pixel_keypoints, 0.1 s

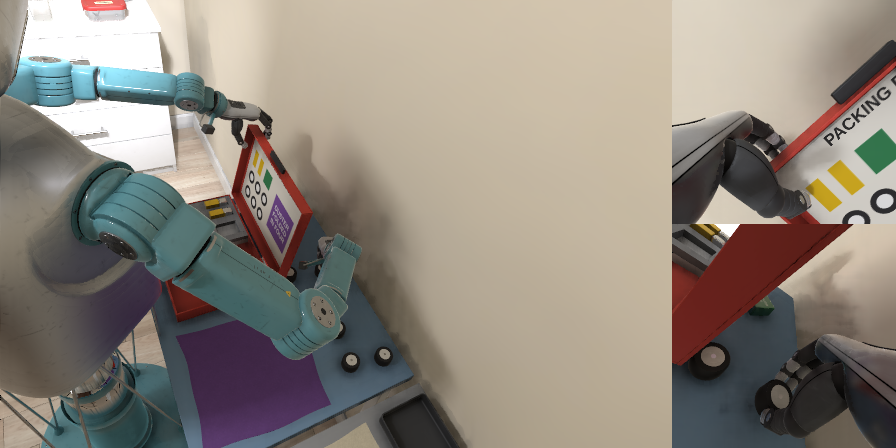R -37 118 1176, -15 67 72, -6 -74 67, 35, tips 15 22 124, 21 71 126, 4 71 126. L -219 -232 1170, 11 57 82, -88 44 -19, 50, tips 15 -14 124, 21 -79 125, 4 -79 125. Base. Camera 986, 16 -68 -72

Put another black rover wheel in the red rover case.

R487538456480590462481571455t500506499i499496499m501496499 L406320500408379501430365499t500500500i500501500m500500500 B500500500
